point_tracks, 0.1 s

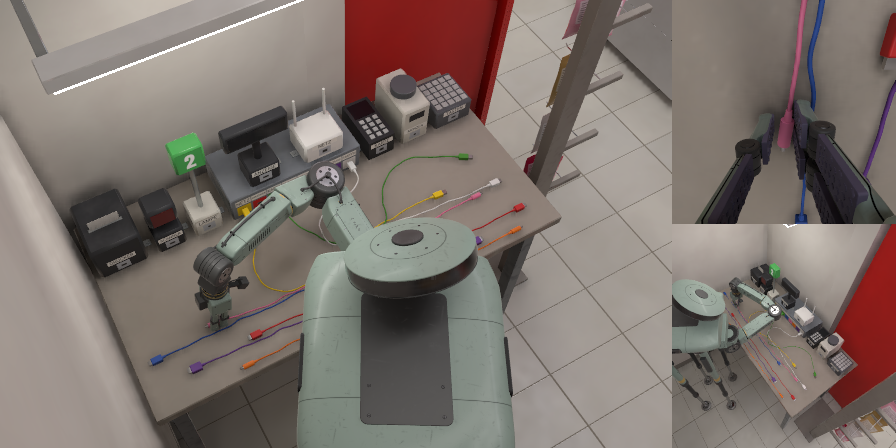R -302 240 1928, -10 58 81, 47 74 -48, 18. Base. Camera 1771, -1 -54 -84
0: (214.2, 293.6, 1.831)
1: (212.7, 311.8, 1.937)
2: (218.7, 323.7, 1.919)
base: (0.000, 0.000, 0.000)

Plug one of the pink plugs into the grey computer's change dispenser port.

0: (214.2, 293.8, 1.831)
1: (212.6, 312.0, 1.937)
2: (218.6, 323.9, 1.918)
